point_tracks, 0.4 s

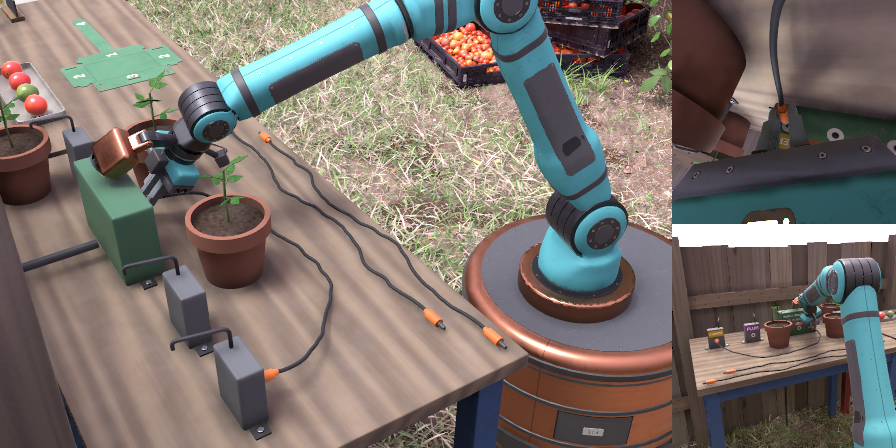R -348 -51 1524, -58 63 52, 48 78 -41, 13. Camera 1661, -2 -82 -57
0: (178.0, 151.9, 1.461)
1: (143.8, 188.7, 1.531)
2: (150.6, 202.2, 1.517)

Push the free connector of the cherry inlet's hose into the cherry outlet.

0: (170.7, 154.0, 1.455)
1: (138.0, 193.5, 1.522)
2: (142.1, 201.8, 1.514)
